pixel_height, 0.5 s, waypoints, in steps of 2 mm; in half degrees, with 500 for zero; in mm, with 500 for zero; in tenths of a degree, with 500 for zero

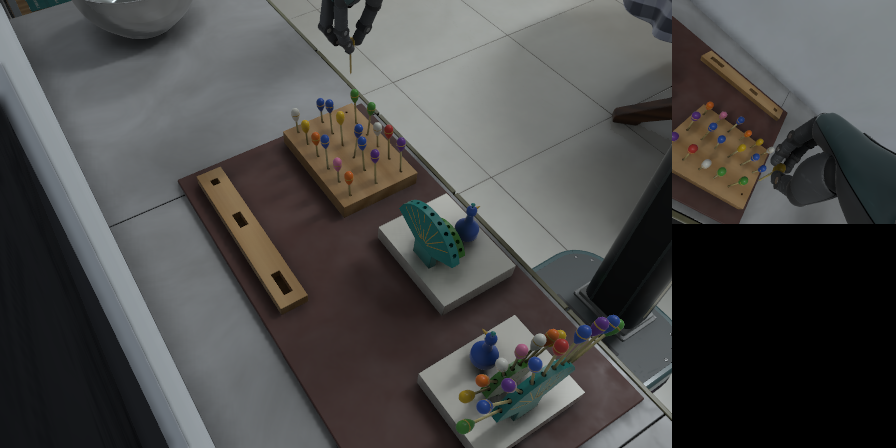R 20 521 738, -4 100 3, -84 -1 -54, 3, tips 15 38 123, 24 56 125, 6 56 124, -10 41 57, -21 40 52. Base. Camera 1585, 0 79 62, 100 0 0

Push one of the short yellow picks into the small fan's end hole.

R380069535522496512497t501514495i498492497m500494497r500502499l500501499 B500500500
